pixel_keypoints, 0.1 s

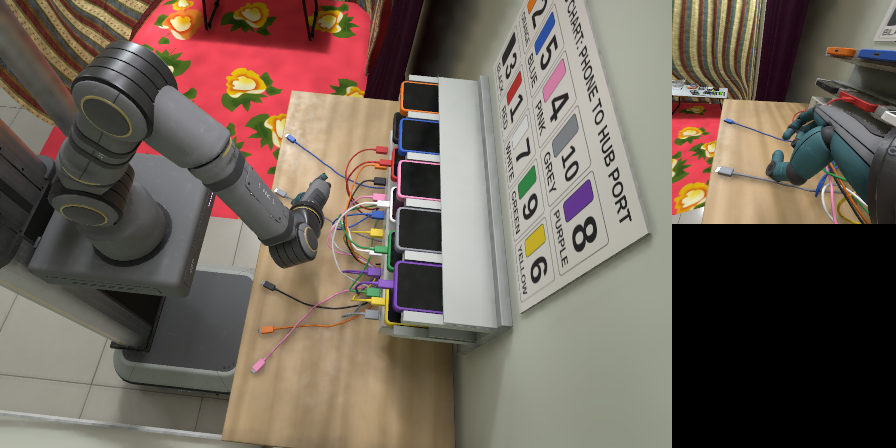R -62 -67 855, -32 -10 94, 71 -69 17, 11, tips 14 23 90, 15 56 92, 6 36 62. Base. Camera 832, 4 -46 -89

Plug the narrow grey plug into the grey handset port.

R470433574446457555456441564t500500500i500500500m500500500 B500500500
